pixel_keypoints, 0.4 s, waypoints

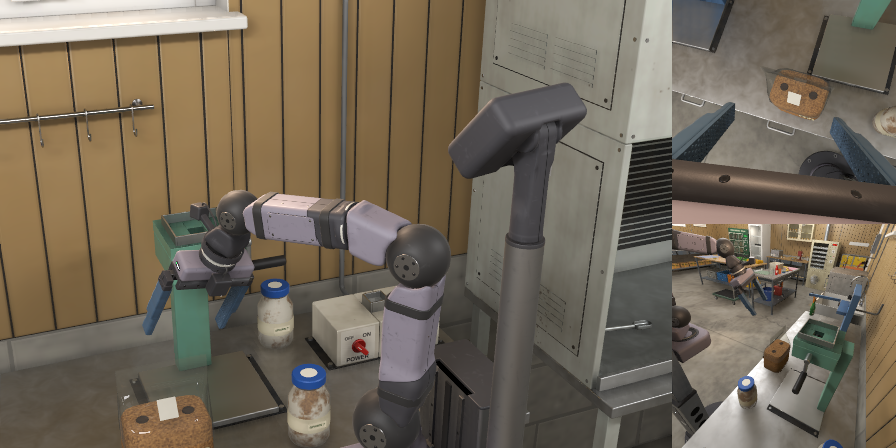R -262 172 1581, -41 70 59, 82 -2 58, 128. Camera 1185, 1 -92 -40

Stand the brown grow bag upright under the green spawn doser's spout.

R378581514315618533388681486
